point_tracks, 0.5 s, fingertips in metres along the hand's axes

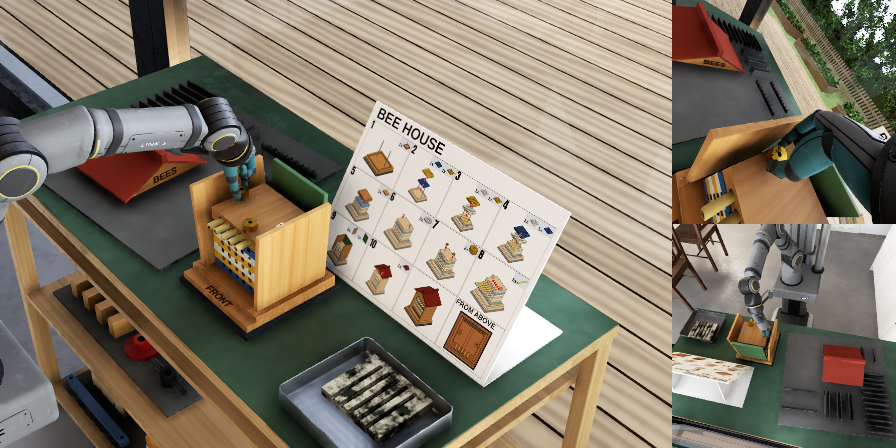R -158 -59 1662, -2 80 60, 32 -57 76, 10, tips 12 23 104, 13 54 105, 6 37 55. Base. Camera 1131, 1 -80 -60
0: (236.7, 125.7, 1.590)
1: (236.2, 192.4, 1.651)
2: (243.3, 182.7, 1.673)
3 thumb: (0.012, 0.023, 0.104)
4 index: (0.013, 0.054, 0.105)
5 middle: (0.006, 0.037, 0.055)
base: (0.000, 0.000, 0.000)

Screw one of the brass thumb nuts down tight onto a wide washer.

0: (236.6, 125.7, 1.590)
1: (233.5, 187.9, 1.661)
2: (245.5, 187.1, 1.664)
3 thumb: (0.015, 0.035, 0.101)
4 index: (0.014, 0.044, 0.102)
5 middle: (0.006, 0.038, 0.054)
